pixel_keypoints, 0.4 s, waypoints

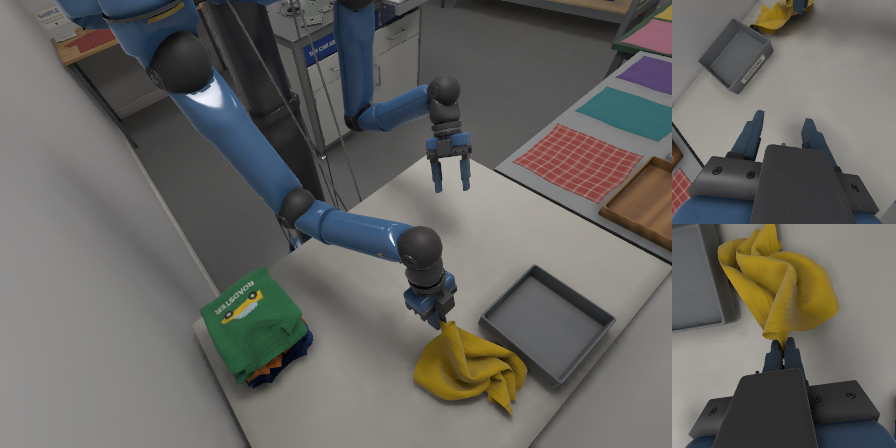R 215 204 695, 32 73 60, -77 57 -29, 8. L 287 -93 804, 16 97 20, -82 2 57, 55. Base. Camera 796, -16 -61 -78

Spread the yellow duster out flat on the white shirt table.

R575560447595619431589628433 L610369499599444500630440500 B500500500
